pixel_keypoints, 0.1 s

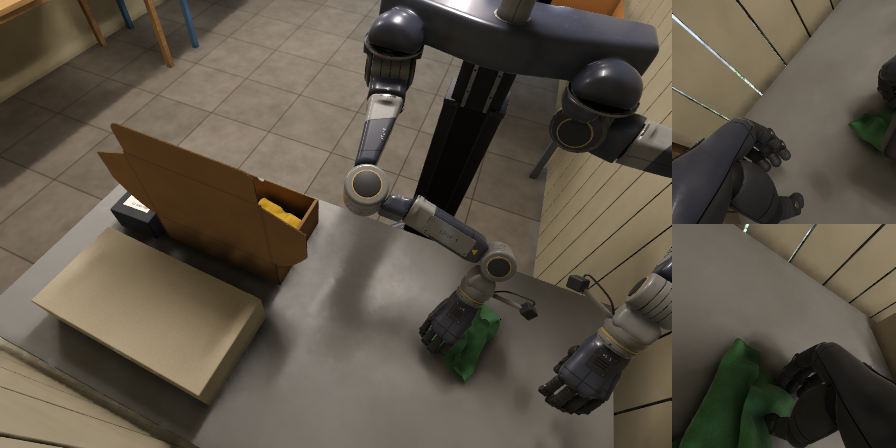R 249 269 857, -3 59 81, -69 58 -44, 32, tips 15 23 125, 21 70 125, 4 70 125, -13 71 122, -27 73 109. L 416 299 711, -4 58 81, 69 -58 44, 40, tips 15 -19 124, 21 -74 125, 4 -74 125, -12 -75 122, -27 -77 109. Base. Camera 1642, 4 -59 -81

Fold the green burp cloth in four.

R622644503611662500601683504t500500500i500500500m500500500r500500500l500500500 Lt500500500i500500500m500500500r499500500l500500500 B500500500
